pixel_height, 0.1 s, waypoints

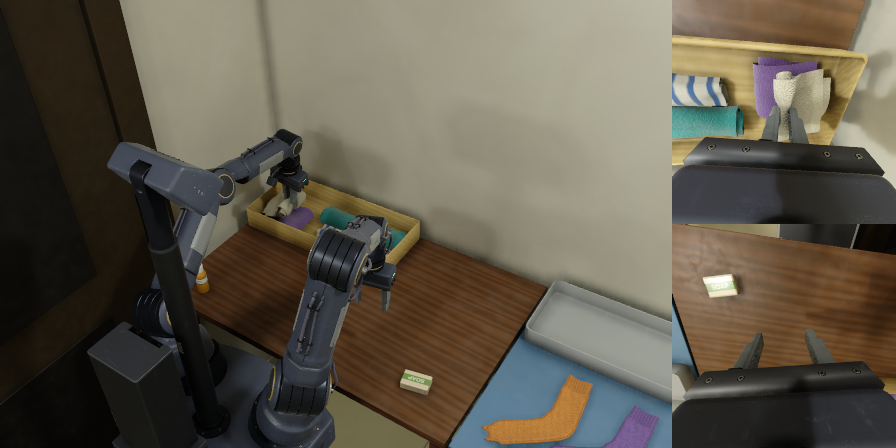R 25 1205 1197, 0 100 1, -92 0 40, 60. L -205 1269 1721, -6 98 17, -81 -14 57, 12. Base. Camera 1376, -3 63 78, 100 5 0

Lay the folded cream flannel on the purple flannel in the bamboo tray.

R371301171500501500500 L293204084497500500497 B500500500
